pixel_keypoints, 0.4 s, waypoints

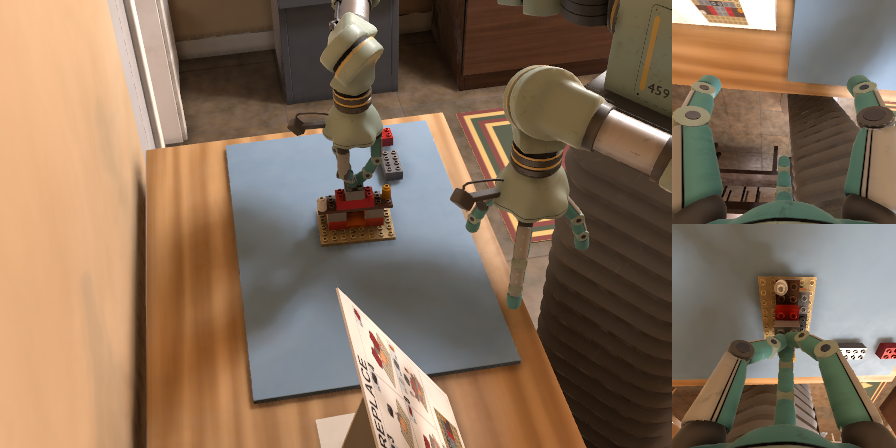R 29 -75 1493, 2 75 66, 41 -61 68, 0, tips 0 -3 145, 6 4 146, -4 5 146. L 242 38 1163, 4 74 67, -69 -46 55, 142, tips 0 82 147, 71 -41 147, -71 -41 147. Base. Camera 1066, -4 -74 -67

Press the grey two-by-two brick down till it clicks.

R515339499509444491524411509t500525481i466480468m531478469 L692437500634500500734590500 B500500500
